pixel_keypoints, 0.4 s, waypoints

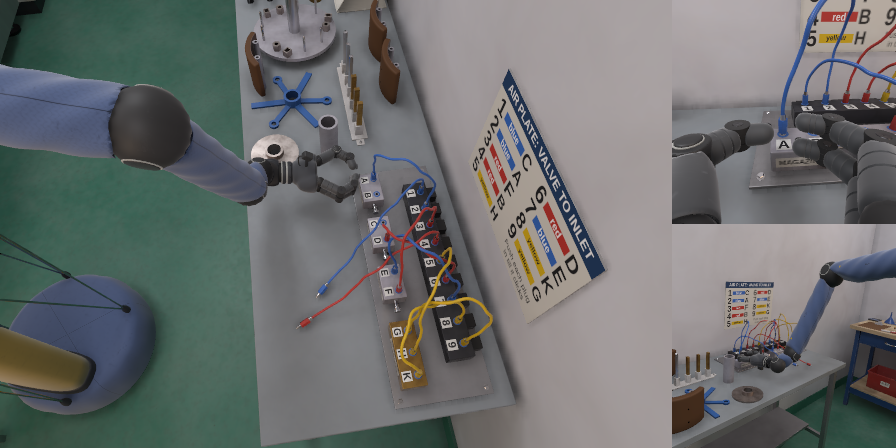R 57 -139 1157, 99 -2 16, 8 91 -40, 21, tips 0 -23 159, 15 21 160, -15 21 160. Base. Camera 1041, -1 -47 -88

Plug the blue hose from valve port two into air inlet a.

R468417484511412490513427493t500501500i500500500m500501500 B500500500
